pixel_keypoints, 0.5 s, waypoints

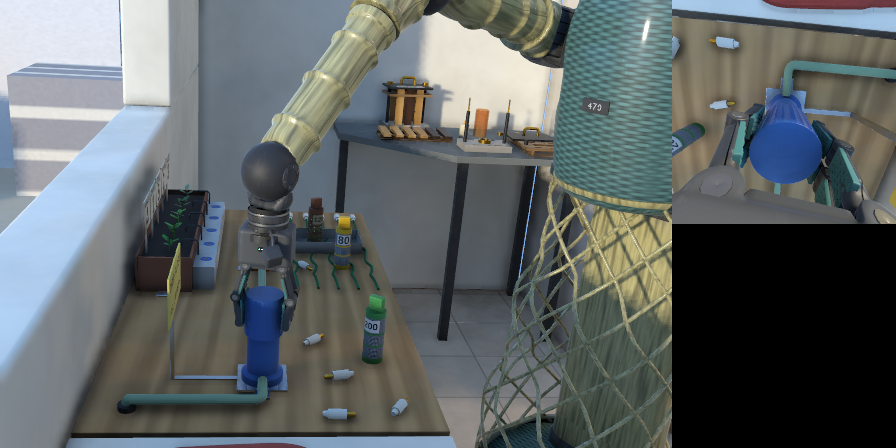R -112 140 1155, -6 94 33, -99 -9 8, 59. Camera 633, 6 -94 -33

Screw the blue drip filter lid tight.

R431527498457640494400627501
